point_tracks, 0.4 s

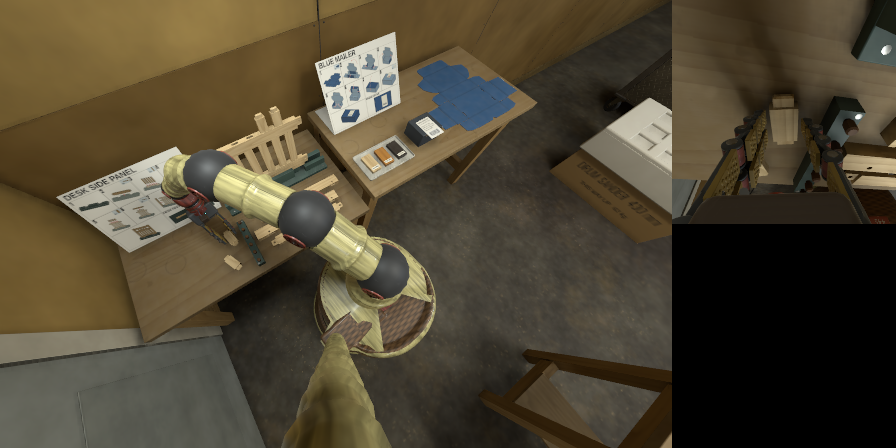R -476 47 977, 29 62 73, 71 -65 28, 43. Base. Camera 954, 1 -39 -92
0: (206.6, 215.9, 0.890)
1: (219.8, 238.5, 0.969)
2: (232.0, 228.9, 0.986)
base: (0.000, 0.000, 0.000)

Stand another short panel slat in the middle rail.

0: (207.7, 216.6, 0.897)
1: (222.5, 237.5, 0.978)
2: (231.0, 230.9, 0.990)
